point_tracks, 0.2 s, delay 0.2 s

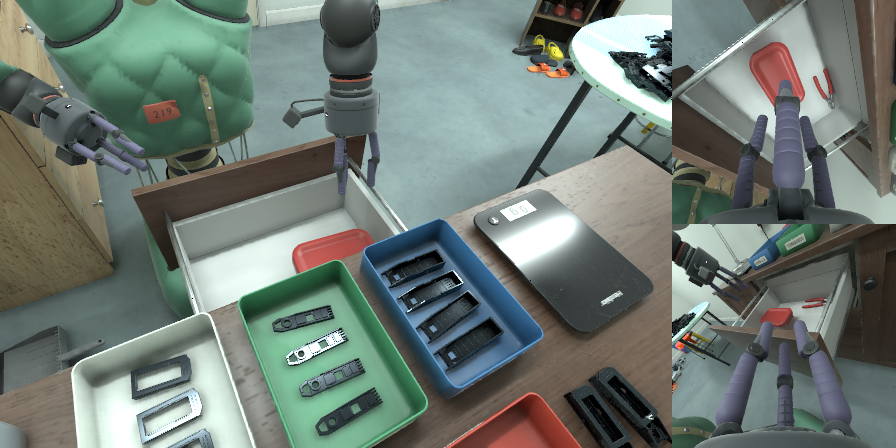R -336 -105 613, 86 50 -10, -44 65 -62, 30. L 28 -76 635, 4 83 55, 43 49 -76, 50. Camera 672, 7 -63 -77
0: (74.3, 125.7, 0.625)
1: (143.2, 152.0, 0.629)
2: (119.7, 168.1, 0.598)
10: (350.3, 108.5, 0.569)
11: (361.1, 187.1, 0.609)
12: (342.4, 171.0, 0.662)

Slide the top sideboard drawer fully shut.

0: (108.7, 118.5, 0.677)
1: (172.2, 147.7, 0.692)
2: (161.3, 155.5, 0.670)
10: (366.0, 72.5, 0.599)
11: (378.2, 149.7, 0.612)
12: (357.7, 144.9, 0.671)
